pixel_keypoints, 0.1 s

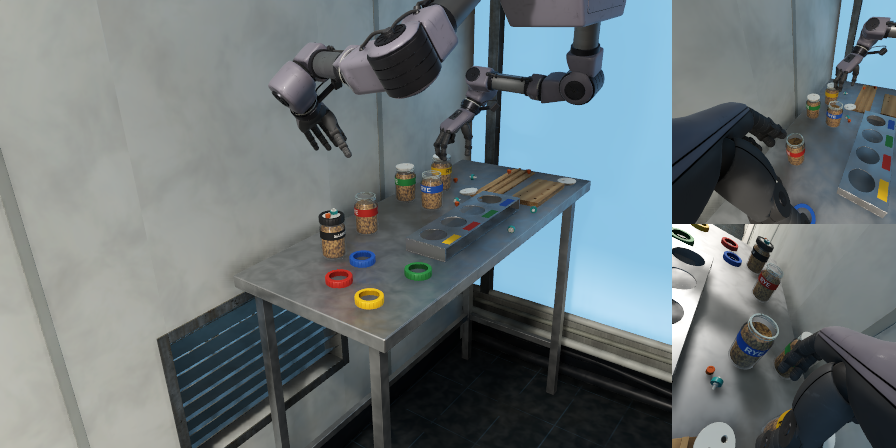R 373 -219 1846, 7 92 38, -94 18 -28, 69, tips 15 5 125, 24 89 126, 5 89 125, -11 40 66, -27 38 59. L 15 -177 1340, 55 74 39, 15 38 -91, 96, tips 15 12 123, 26 -105 124, 5 -106 125, -16 -106 122, -40 -102 103. Base. Camera 687, -7 -92 -39

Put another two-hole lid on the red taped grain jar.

R638342506652395502622401509t500500500i500500500r500500500l500500500 L476318500510392500502373500t500500500 B500500500
